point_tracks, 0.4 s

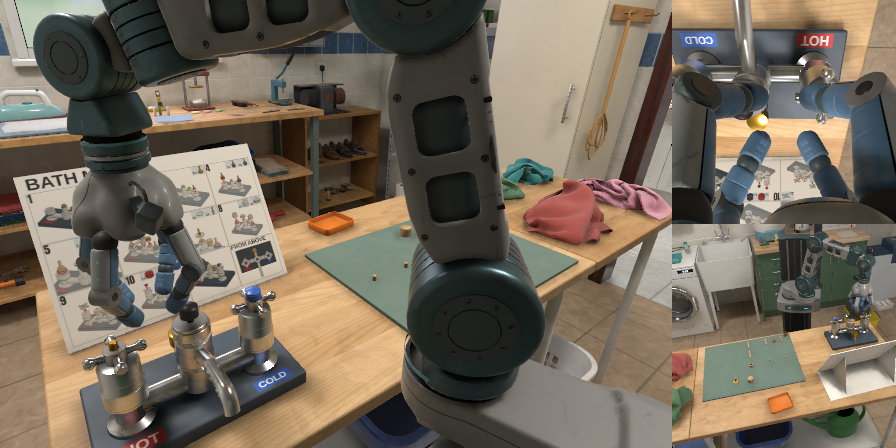R -220 86 478, -1 91 41, -99 -6 13, 42, tips 0 -31 157, 30 0 157, 0 30 157, -30 0 157. Base. Camera 478, 2 -91 -41
0: (127.0, 200.3, 0.429)
1: (172.5, 298.3, 0.474)
2: (123.3, 293.6, 0.482)
3: (0.000, -0.031, 0.157)
4: (0.030, 0.000, 0.157)
5: (0.000, 0.030, 0.157)
6: (-0.030, 0.000, 0.157)
base: (0.000, 0.000, 0.000)

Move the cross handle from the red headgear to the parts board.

0: (85.9, 242.5, 0.425)
1: (134.9, 337.5, 0.470)
2: (85.6, 331.8, 0.478)
4: (0.031, 0.000, 0.157)
5: (0.000, 0.031, 0.157)
